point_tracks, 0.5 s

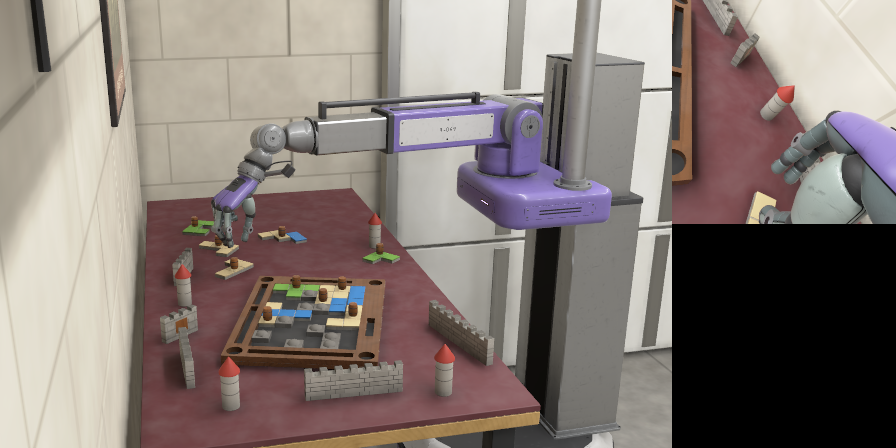R -218 32 1746, 1 95 32, -72 23 -65, 29, tips 14 26 122, 23 70 123, 7 70 122, -9 32 78, -18 32 70. Base. Camera 672, -1 -95 -32
0: (232.5, 184.7, 1.708)
1: (244.3, 234.8, 1.762)
2: (226.2, 240.2, 1.730)
3: (0.014, 0.026, 0.122)
4: (0.023, 0.070, 0.123)
5: (0.007, 0.070, 0.122)
6: (-0.009, 0.032, 0.078)
7: (-0.018, 0.032, 0.070)
base: (0.000, 0.000, 0.000)

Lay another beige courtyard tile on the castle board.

0: (230.0, 188.1, 1.747)
1: (241.2, 237.1, 1.801)
2: (223.5, 242.3, 1.768)
3: (0.015, 0.026, 0.122)
5: (0.007, 0.069, 0.122)
